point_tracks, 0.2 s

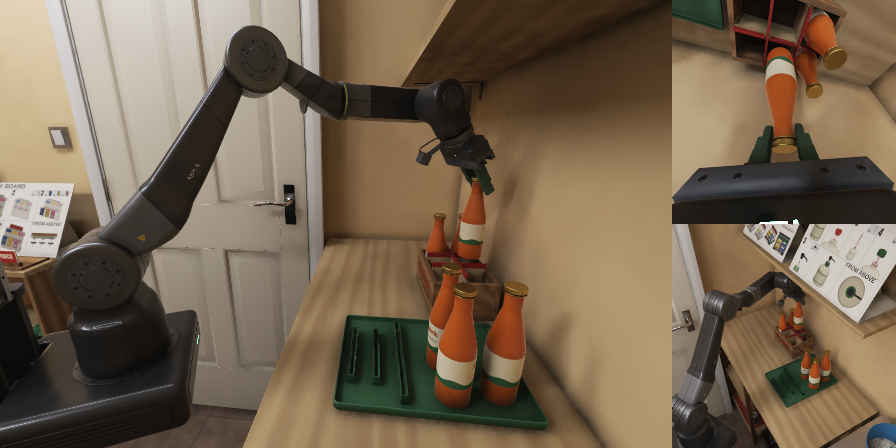R 339 -86 705, 56 74 38, -24 -29 93, 30. Base. Camera 414, -1 -96 -29
0: (460.0, 142.8, 0.659)
1: (488.7, 188.1, 0.682)
2: (473.9, 184.3, 0.728)
base: (0.000, 0.000, 0.000)

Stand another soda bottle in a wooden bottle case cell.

0: (459.5, 147.2, 0.663)
1: (483.3, 191.1, 0.699)
2: (477.4, 189.5, 0.717)
